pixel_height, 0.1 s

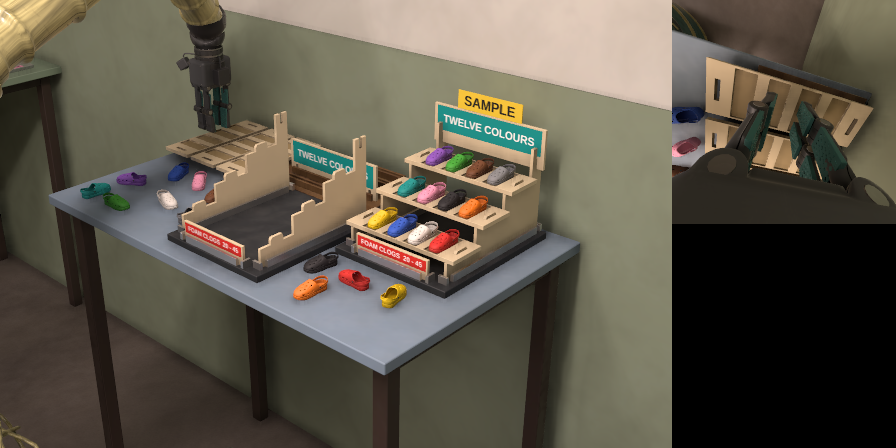R -289 723 2091, 0 100 0, 70 0 71, 29. Base. Camera 793, -1 43 90, 100 2 0

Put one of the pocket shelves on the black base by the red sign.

R216123059 B500500500
